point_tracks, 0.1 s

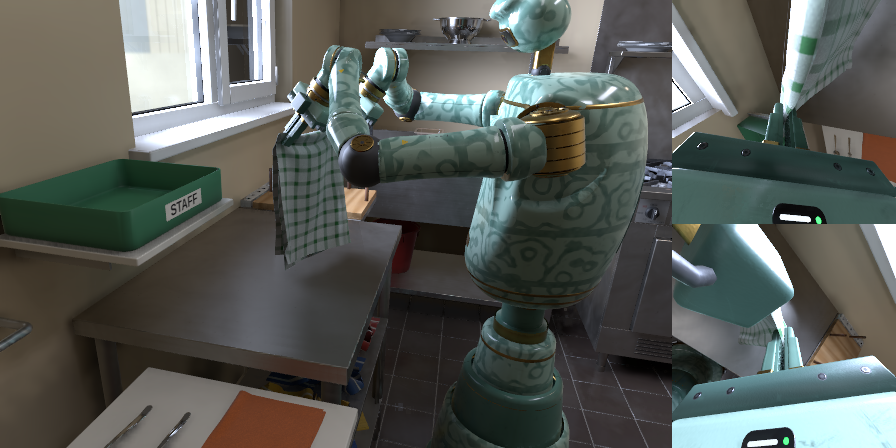R 3 -232 1222, -61 68 40, -53 -73 44, 4. L -113 -196 1112, -61 68 41, 51 74 -44, 5. Base. Camera 1413, 3 -94 -34
0: (366.2, 93.9, 1.174)
1: (338.7, 134.5, 1.217)
2: (333.7, 128.5, 1.227)
10: (316.9, 97.4, 1.063)
11: (288.3, 141.7, 1.107)
12: (283.3, 134.6, 1.118)
base: (0.000, 0.000, 0.000)

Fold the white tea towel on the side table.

0: (358.1, 95.4, 1.184)
1: (328.9, 133.5, 1.229)
2: (324.3, 127.6, 1.236)
10: (314.9, 99.4, 1.060)
11: (284.9, 142.4, 1.105)
12: (278.9, 134.2, 1.114)
